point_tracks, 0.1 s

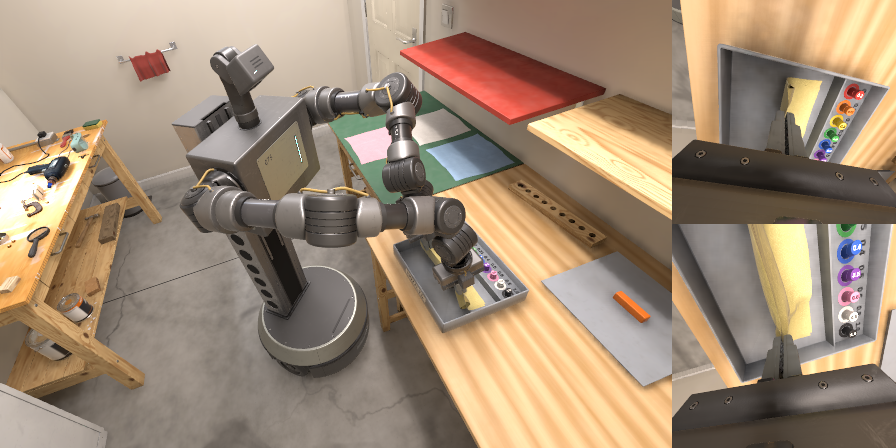R 327 169 882, 33 63 71, 89 -45 -2, 2. L 274 62 1002, 32 63 71, 89 -45 -1, 2. Base. Camera 860, -16 -70 -70
0: (456.2, 262.7, 0.797)
1: (455.7, 289.5, 0.882)
2: (463.3, 285.7, 0.882)
10: (421.1, 218.2, 0.917)
11: (430.1, 242.3, 1.002)
12: (423.6, 245.6, 1.002)
base: (0.000, 0.000, 0.000)

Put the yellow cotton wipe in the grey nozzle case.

0: (452.3, 267.2, 0.804)
1: (450.8, 293.9, 0.889)
2: (459.4, 289.7, 0.889)
10: (417.9, 222.2, 0.925)
11: (426.3, 246.5, 1.009)
12: (420.3, 249.4, 1.009)
base: (0.000, 0.000, -0.001)
